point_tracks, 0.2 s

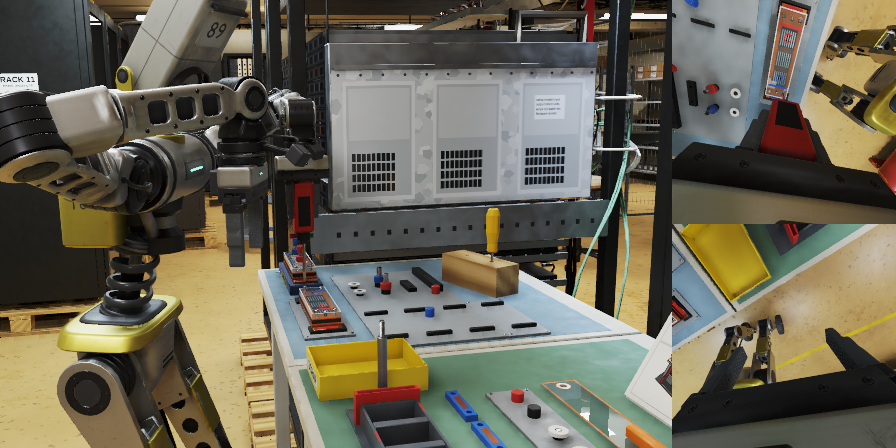R -127 35 933, 2 98 17, -9 17 -98, 110. L -71 -25 1405, 2 99 16, -98 5 -18, 42. Base. Camera 424, -2 -98 -17
0: (242.2, 163.1, 0.912)
1: (255.8, 238.4, 0.997)
2: (235.2, 257.7, 0.869)
10: (300.6, 155.3, 1.386)
11: (287.8, 212.1, 1.400)
12: (316.3, 210.8, 1.411)
base: (0.000, 0.000, 0.000)

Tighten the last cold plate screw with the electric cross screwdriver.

0: (242.3, 163.7, 0.912)
1: (255.8, 238.9, 0.997)
2: (235.2, 258.4, 0.869)
10: (299.9, 154.8, 1.390)
11: (289.2, 211.2, 1.405)
12: (313.2, 210.2, 1.415)
